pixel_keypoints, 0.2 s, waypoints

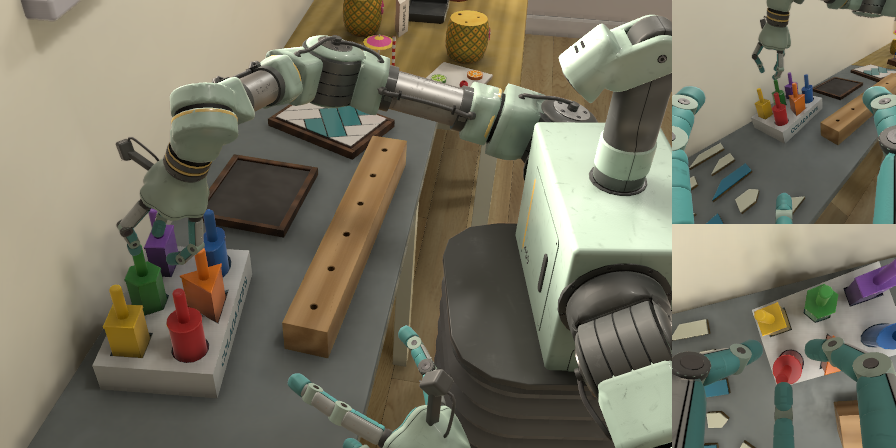R -257 28 1060, -40 68 61, 77 -11 63, 44, tips 0 -30 147, 26 15 147, -26 15 146. L 21 179 793, -59 -38 71, 71 -66 23, 142, tips 0 82 147, 71 -41 147, -71 -41 147. Base. Camera 943, -2 -77 -64

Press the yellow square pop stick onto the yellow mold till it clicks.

R362420496317516495361506498t500500500i501501500m500500500 L595847500570668500465830499 B500500500
